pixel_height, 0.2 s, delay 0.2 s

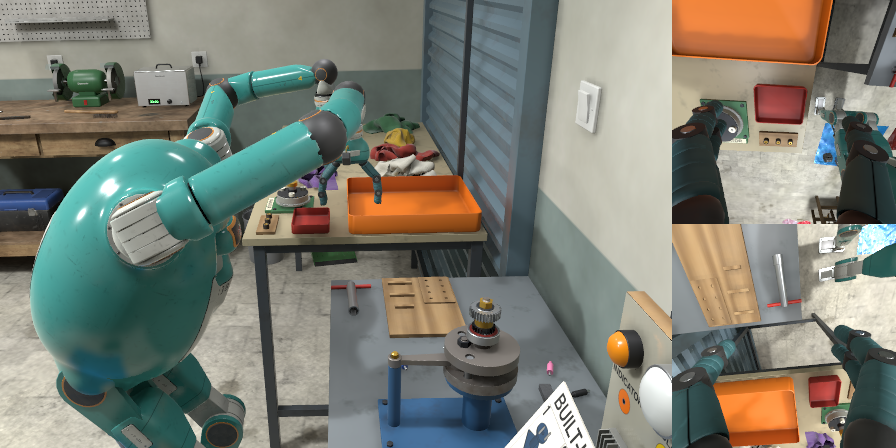R 22 481 1316, 0 100 1, -100 0 7, 109, tips 0 -64 145, 12 62 146, -12 62 146. L -35 473 1639, 1 100 0, 1 0 -100, 126, tips 0 75 145, 12 -74 147, -12 -74 147. Base. Camera 726, -1 38 92, 100 2 0

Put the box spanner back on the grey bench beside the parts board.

done
